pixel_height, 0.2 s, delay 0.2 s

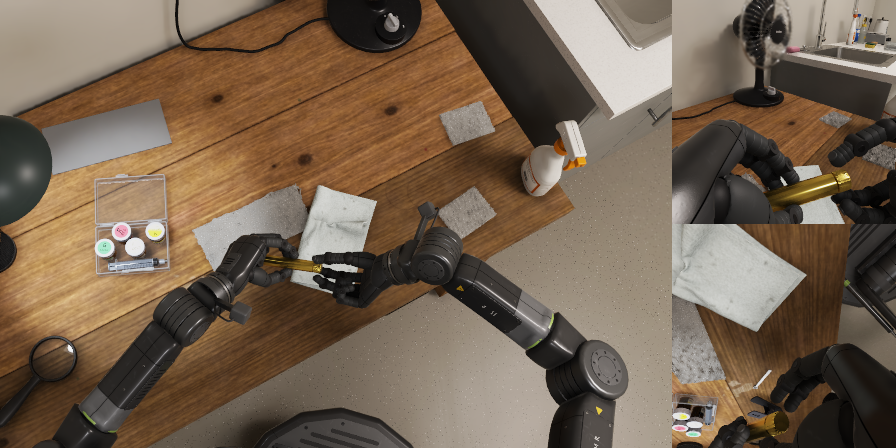R 81 1252 322, -97 19 17, 13 93 -33, 30, tips 15 24 124, 24 69 125, 6 69 125, -10 40 66, -22 40 59. L 23 1261 332, 72 69 9, -10 24 -97, 12, tips 14 -32 123, 23 -61 125, 5 -58 126, -10 -43 56, -22 -42 50. Camera 1426, 8 95 30, 100 -8 0

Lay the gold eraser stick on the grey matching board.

R321266174601480482501t500499500i500500500m500501499r500500500l501500499 L286262164500500500488t502485495i499508497m500509496r500501500l500500500
